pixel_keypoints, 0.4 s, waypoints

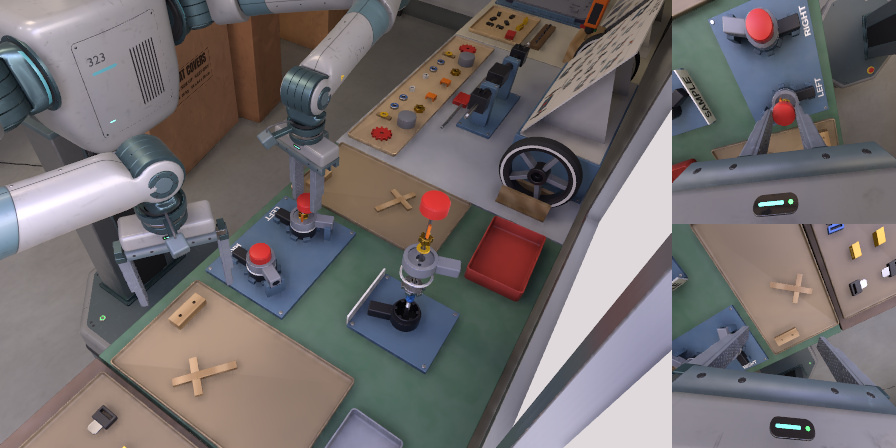R -250 103 831, -4 67 74, -94 22 -25, 128. L -61 -52 1039, -4 67 74, -72 -53 45, 42. Base. Camera 1642, 4 -67 -74

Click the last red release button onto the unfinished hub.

R336520500394573500305607500 L465400503457456501474476505 B499500500
